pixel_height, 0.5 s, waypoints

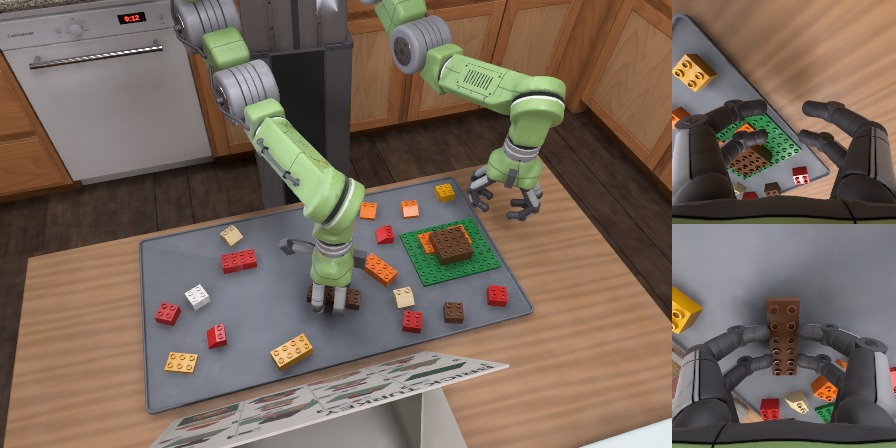R -3 788 499, 0 100 0, 18 0 98, 26, tips 18 -21 130, 18 20 130, -18 20 130, -18 -21 130. L 323 753 677, -1 100 -1, 92 0 -39, 34, tips 18 25 131, 18 -25 131, -18 -25 131, -18 24 131. Base. Camera 806, 0 76 65, 100 0 0

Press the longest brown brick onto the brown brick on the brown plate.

R337285044501500500485t500506498i500490495m500490495r500511495 L516200054501459499499t500500500i500500500m500500500r500500500 B500500500
